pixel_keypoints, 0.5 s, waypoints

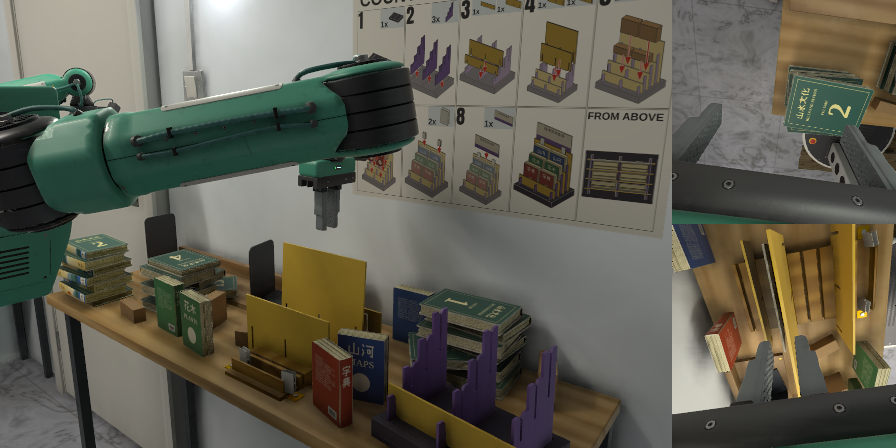R -17 -3 1037, -2 97 24, -64 17 -75, 21. L -637 -150 1419, 1 97 24, 73 16 -67, 110. Base. Camera 1283, -1 -97 -24

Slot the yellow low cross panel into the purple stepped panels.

R513466543519551541506558542 L250342501266415500244409500 B500500500
